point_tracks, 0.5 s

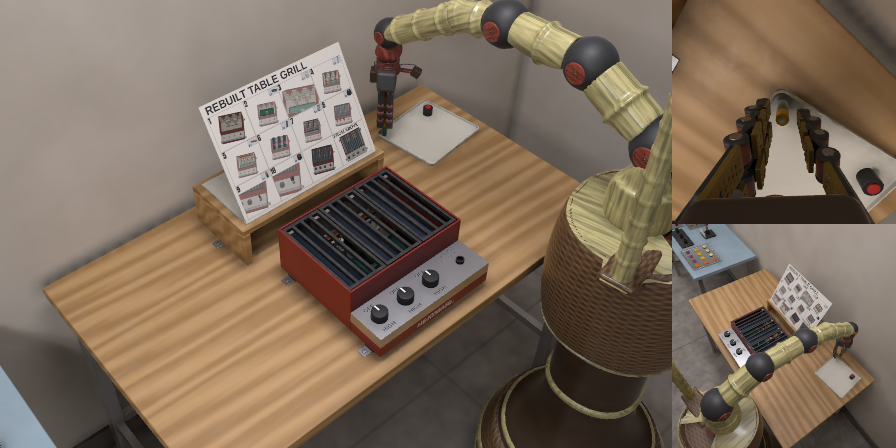R 143 -306 2356, 1 72 70, 14 -69 71, 27. Base. Camera 1503, 0 -71 -70
0: (386.1, 81.9, 2.272)
1: (383.7, 121.7, 2.339)
2: (385.3, 112.0, 2.372)
base: (0.000, 0.000, 0.000)

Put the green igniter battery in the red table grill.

0: (386.0, 81.9, 2.272)
1: (383.9, 119.5, 2.346)
2: (384.8, 113.9, 2.365)
